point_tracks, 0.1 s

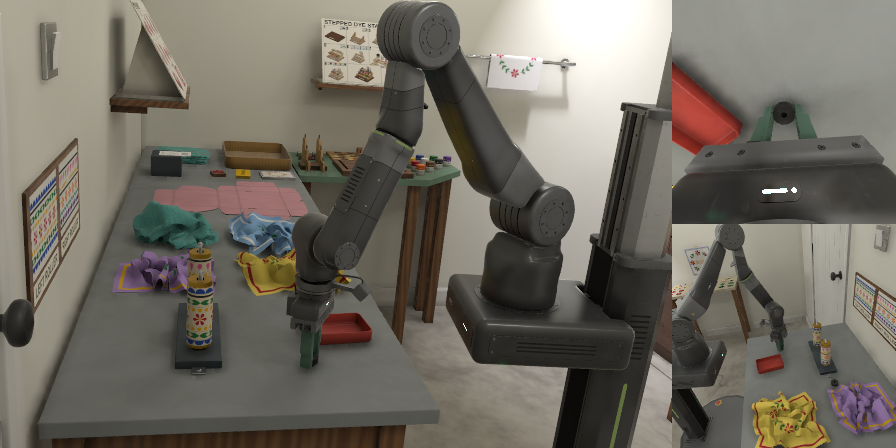R -47 237 1224, -8 96 28, -27 25 -93, 30. Base. Camera 592, 8 -96 -28
0: (313.5, 293.1, 1.191)
1: (312.9, 349.2, 1.248)
2: (304.5, 361.1, 1.201)
base: (0.000, 0.000, 0.000)

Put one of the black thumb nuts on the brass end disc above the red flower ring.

0: (313.6, 290.1, 1.189)
1: (312.1, 347.6, 1.241)
2: (305.3, 357.1, 1.204)
